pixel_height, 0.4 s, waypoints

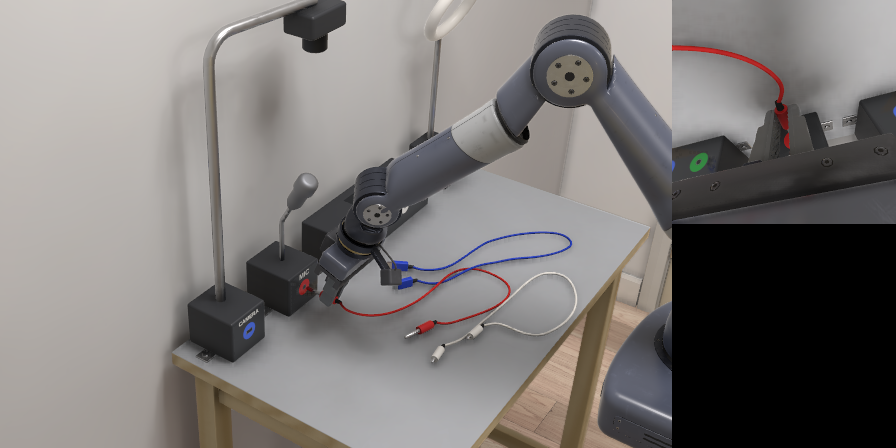R 14 946 1256, -28 94 20, -57 0 -82, 12. Base. Camera 996, 1 54 84, 100 -2 0

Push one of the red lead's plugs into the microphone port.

R320288050500500500488 B500500500
